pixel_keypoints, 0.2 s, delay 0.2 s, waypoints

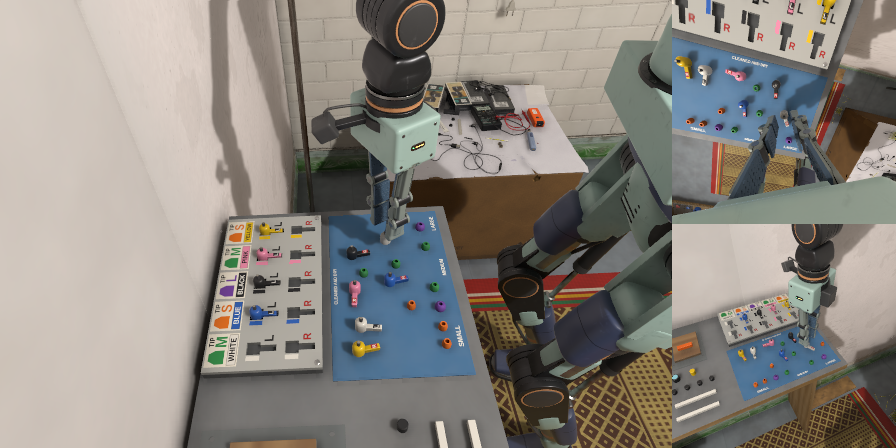R 71 -8 654, 4 69 72, -51 -61 61, 24. Base. Camera 514, -4 -70 -72

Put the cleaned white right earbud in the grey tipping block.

R553402522558517519540489519 B500500500
